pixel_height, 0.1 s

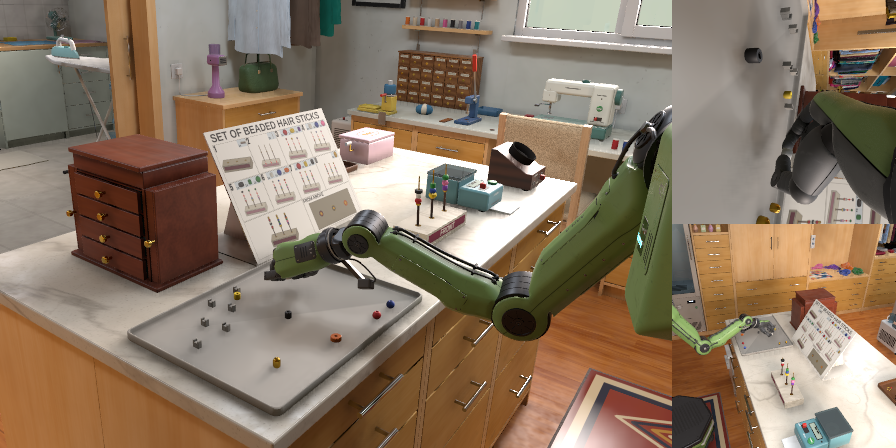R -75 522 1058, -23 64 73, -95 0 -31, 1, tips 18 34 106, 18 57 108, 7 44 68, -10 42 61. Base. Camera 551, 1 36 93, 100 -4 0

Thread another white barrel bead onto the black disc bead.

R285283014500499500499t500501499i500498499m500500501r500500500 B500500500
